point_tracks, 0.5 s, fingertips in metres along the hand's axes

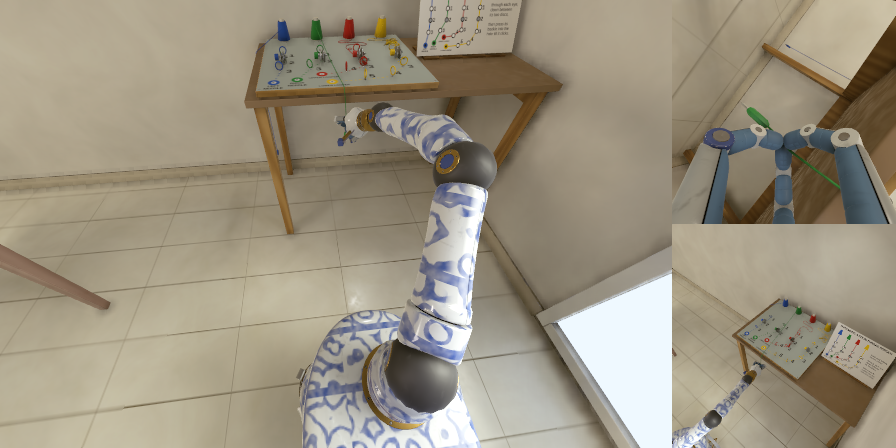R 34 -357 878, -36 -28 89, -21 -90 -37, 2, tips 0 -10 132, 8 4 132, -7 4 132. Base. Head -6 51. Camera 1125, 0 -62 -78
0: (359.3, 121.2, 0.771)
1: (345.0, 127.6, 0.882)
2: (343.8, 121.2, 0.874)
3 thumb: (0.000, -0.010, 0.132)
4 index: (0.008, 0.004, 0.132)
5 middle: (-0.007, 0.004, 0.132)
base: (0.000, 0.000, 0.000)
head: (-0.113, 0.897)

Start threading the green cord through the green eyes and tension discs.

0: (359.3, 121.2, 0.771)
1: (344.9, 127.3, 0.882)
2: (343.8, 121.5, 0.874)
4 index: (0.006, 0.003, 0.131)
5 middle: (-0.006, 0.003, 0.131)
head: (-0.111, 0.897)
